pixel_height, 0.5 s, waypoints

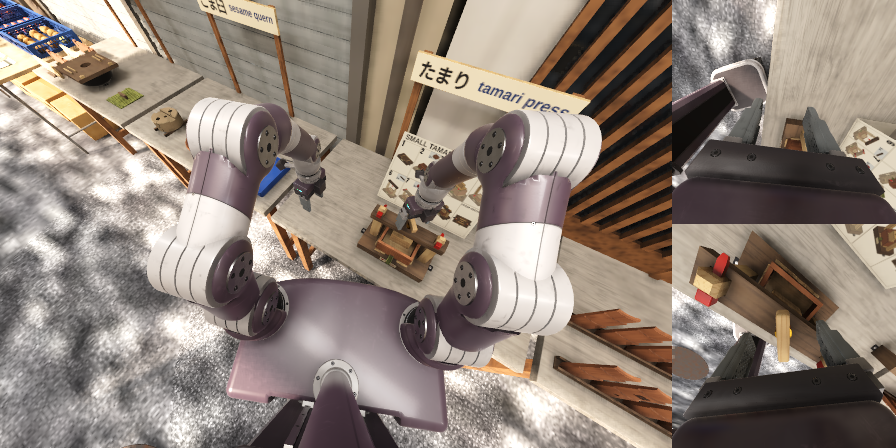R 250 635 358, 0 100 0, 97 0 24, 86. L -76 613 427, 0 100 0, 55 0 84, 58. Base. Camera 872, 0 88 48, 100 0 0

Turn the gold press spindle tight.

R412221237499371499500 B500500500
